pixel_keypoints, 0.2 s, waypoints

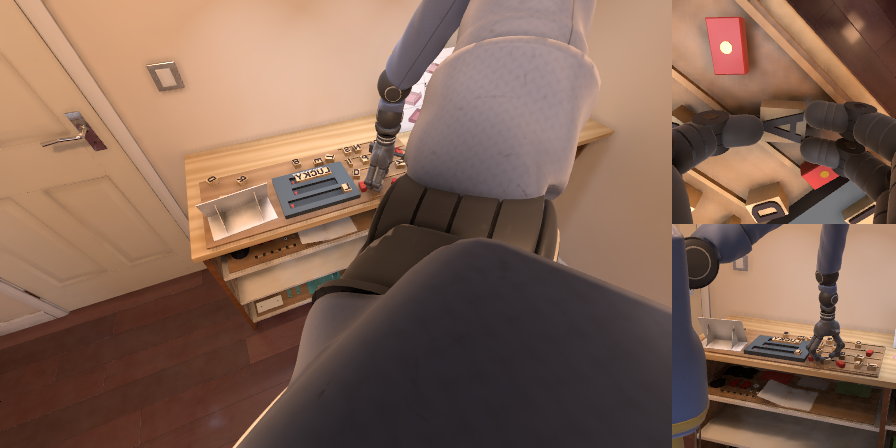R 155 -151 992, 0 62 78, -48 69 -54, 29, tips 0 -27 158, 15 24 160, -15 24 160. Base. Head -59 51. Camera 707, 0 -63 -78

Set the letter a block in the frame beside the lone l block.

R546386471543423471540432478t500503499i500498500m500498500 E501500
